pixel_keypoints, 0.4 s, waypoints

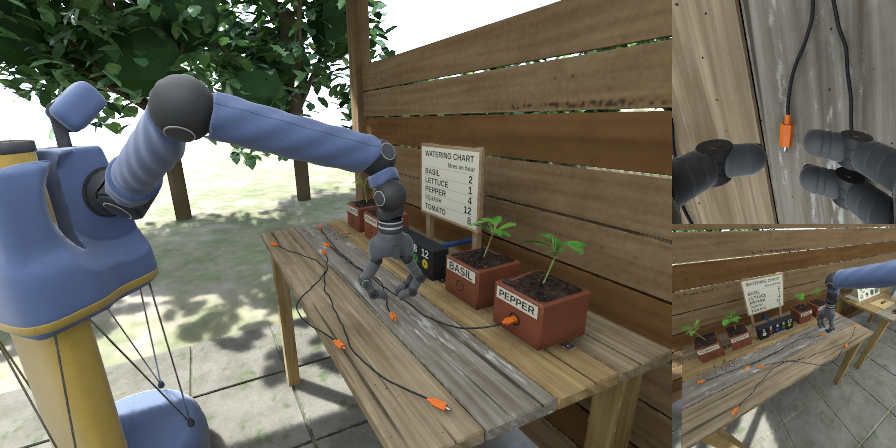R 142 185 940, 6 95 30, 99 -10 14, 26, tips 0 -25 159, 15 23 160, -15 23 160. Base. Camera 524, -7 -95 -29

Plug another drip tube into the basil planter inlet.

R553564536544628535564625535t500499500i500500500m500501500 B500500500
